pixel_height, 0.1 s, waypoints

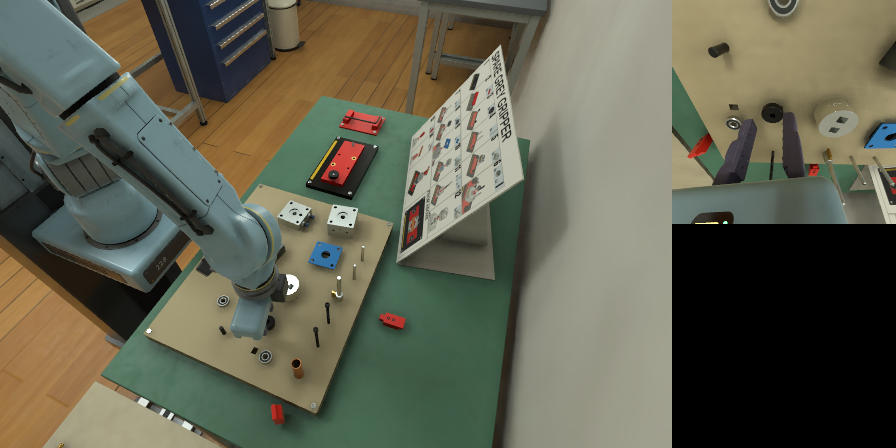R -127 567 284, 0 100 0, 12 0 99, 32. Base. Camera 602, -1 77 64, 100 2 0

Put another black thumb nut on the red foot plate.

R267313017500500500500 B500499500
